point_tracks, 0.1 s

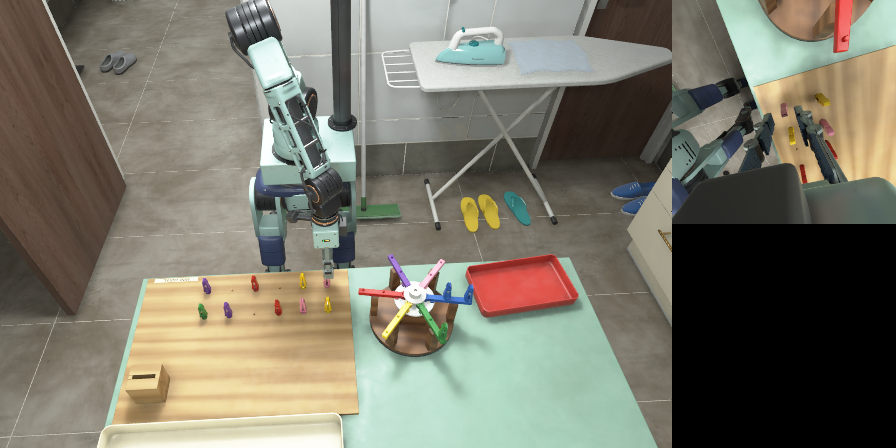R -20 107 1293, 3 68 74, 4 73 -68, 38. Base. Camera 1131, -2 -67 -74
0: (325.2, 233.4, 1.205)
1: (326.8, 255.2, 1.313)
2: (327.5, 272.9, 1.273)
base: (0.000, 0.000, 0.000)

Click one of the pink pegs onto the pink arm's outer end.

0: (324.8, 240.1, 1.226)
1: (326.0, 261.1, 1.333)
2: (326.8, 278.7, 1.294)
